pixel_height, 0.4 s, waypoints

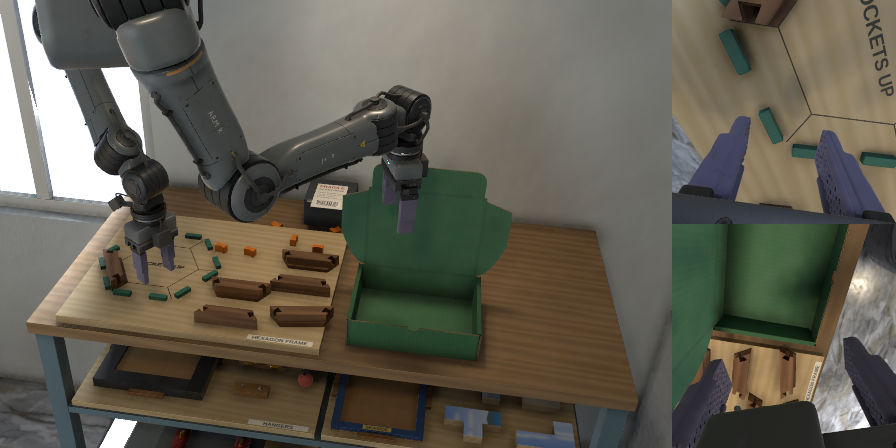R 138 736 1235, 0 100 0, 21 0 -98, 94. L -342 926 1298, 0 100 0, 66 0 75, 54. Base. Camera 1007, 2 53 85, 100 -3 0

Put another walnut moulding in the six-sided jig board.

R396211271 L207292080500444500500
